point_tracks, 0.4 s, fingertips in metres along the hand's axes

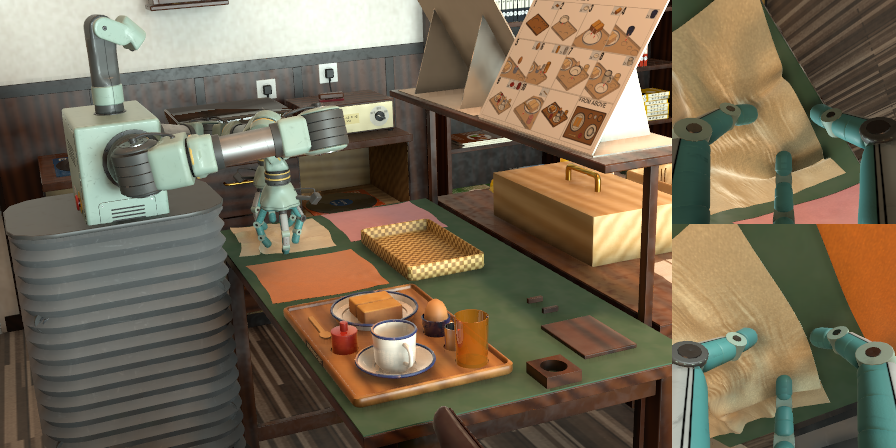R -126 44 2172, 5 94 34, -74 27 -62, 58, tips 0 -37 147, 32 18 147, -32 19 147. L -156 -8 2349, 7 96 26, -25 -23 94, 57, tips 0 37 146, 32 -19 147, -32 -19 147. Base. Camera 702, -6 -95 -30
0: (278.0, 193.4, 2.131)
1: (294.4, 237.0, 2.197)
2: (269.0, 246.2, 2.148)
3 thumb: (0.000, -0.037, 0.147)
4 index: (0.032, 0.018, 0.147)
5 middle: (-0.032, 0.019, 0.147)
10: (269.9, 174.1, 2.318)
11: (271.5, 216.5, 2.385)
12: (277.0, 223.4, 2.312)
13 thumb: (0.000, 0.037, 0.146)
14 index: (0.032, -0.019, 0.147)
15 middle: (-0.032, -0.019, 0.147)
base: (0.000, 0.000, 0.000)

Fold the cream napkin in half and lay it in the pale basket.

0: (278.2, 195.3, 2.132)
1: (294.7, 238.8, 2.198)
2: (269.3, 248.1, 2.149)
10: (270.0, 175.8, 2.319)
11: (271.5, 218.1, 2.387)
12: (277.2, 225.2, 2.314)
13 thumb: (0.000, 0.037, 0.147)
